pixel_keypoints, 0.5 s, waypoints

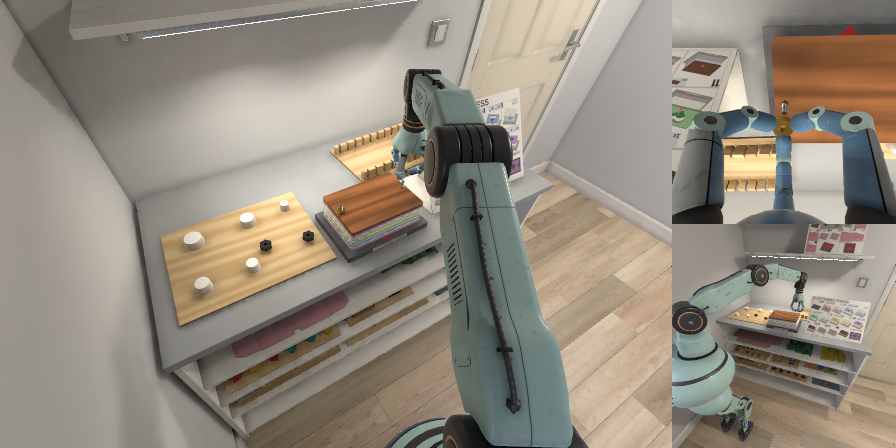R 197 -143 902, 0 68 73, -100 -1 1, 16, tips 0 -18 132, 14 8 132, -13 7 132. Base. Head -27 46. Camera 1561, 0 -69 -72

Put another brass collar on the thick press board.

R572380520569434519562433518t500504498i494497496m505496497 B500500500 E500501
